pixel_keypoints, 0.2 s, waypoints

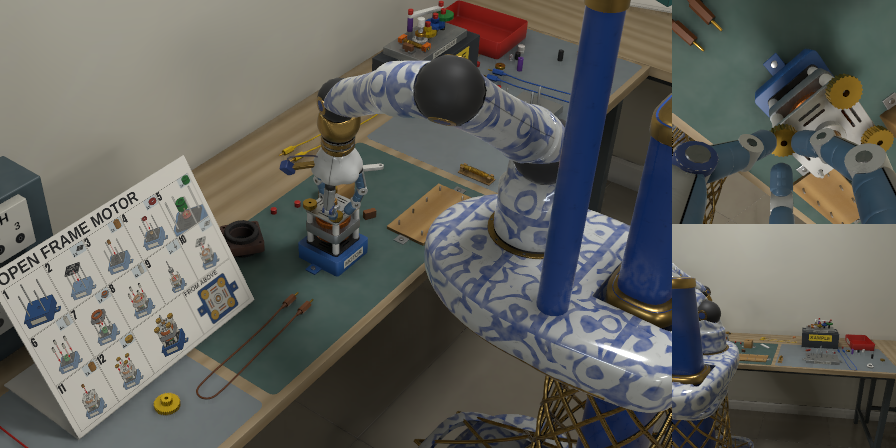R 0 -31 1844, -2 70 72, 30 -68 67, 19, tips 0 -15 146, 12 8 147, -21 10 150. Base. Camera 1257, 0 -79 -61

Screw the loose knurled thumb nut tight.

R500399499501481500497462498t500501500i500499499m507498497
